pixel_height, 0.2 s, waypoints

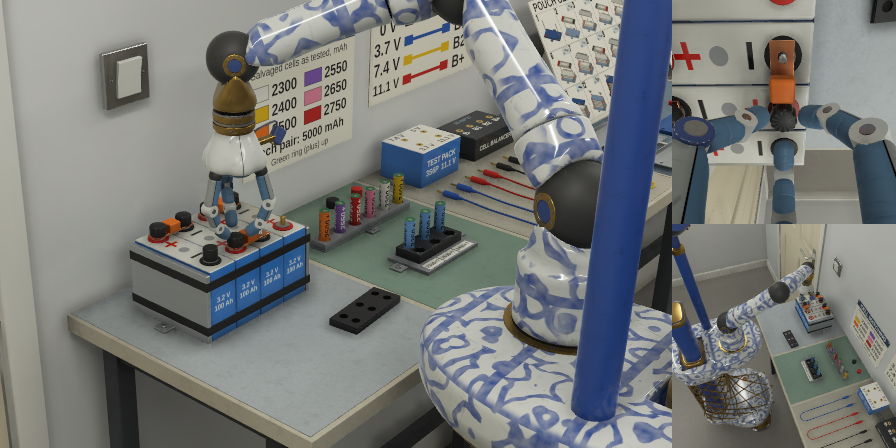R -132 698 1477, 0 100 0, 34 0 -94, 28, tips 0 -22 147, 19 11 147, -19 11 146. Base. Camera 853, 1 43 91, 100 -2 0

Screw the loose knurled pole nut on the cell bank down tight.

R234230145500496500501t500500500i500500500m500501500 B500500500
